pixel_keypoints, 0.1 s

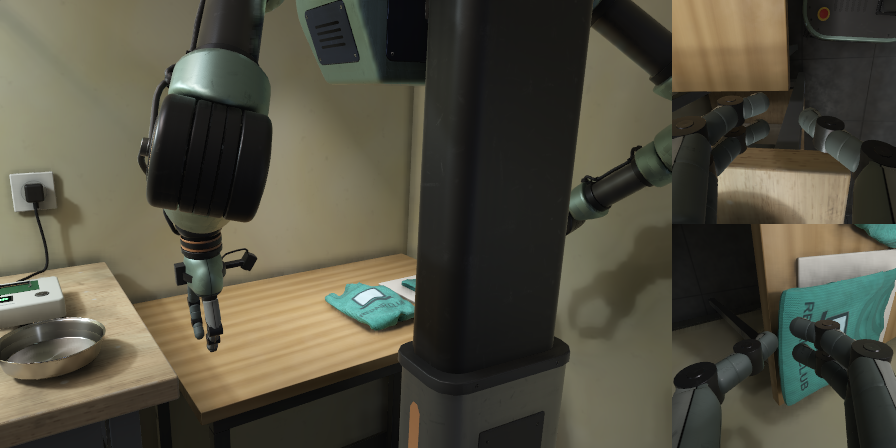R 362 148 1169, -29 69 66, -43 -71 56, 10, tips 0 -13 145, 12 13 147, -12 14 146. L -202 177 848, -2 92 38, 43 35 -83, 22, tips 0 20 145, 12 -19 147, -12 -19 146. Base. Camera 520, 1 -97 -24

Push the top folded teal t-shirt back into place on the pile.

R703553505677611507671598504t500503499i500496499m500497499 L368564500376675498370652502t500500500i500499500m500500500 B500500500
